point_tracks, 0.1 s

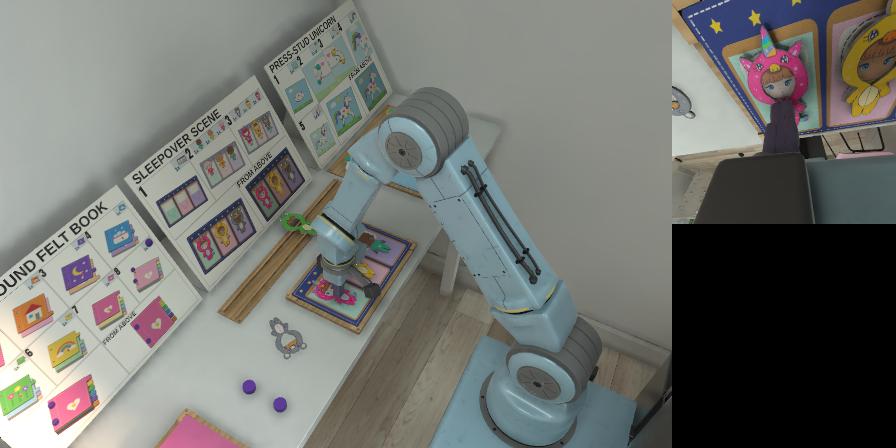R 6 139 1193, 1 69 72, 54 -61 58, 0. Camera 1751, -1 -69 -72
0: (337.4, 251.9, 1.107)
1: (335.3, 292.9, 1.188)
2: (340.5, 286.4, 1.199)

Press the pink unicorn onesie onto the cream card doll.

0: (329.9, 249.2, 1.081)
1: (328.2, 291.2, 1.162)
2: (333.8, 284.7, 1.174)
